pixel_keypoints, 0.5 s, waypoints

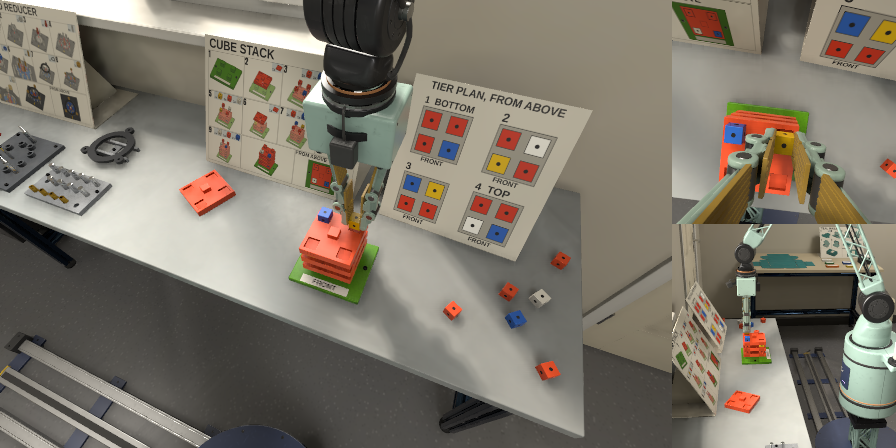R 37 -19 601, 4 59 81, 92 29 -26, 21. Camera 619, -4 -59 -81

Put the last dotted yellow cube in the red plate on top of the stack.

R520419521511486516528494520
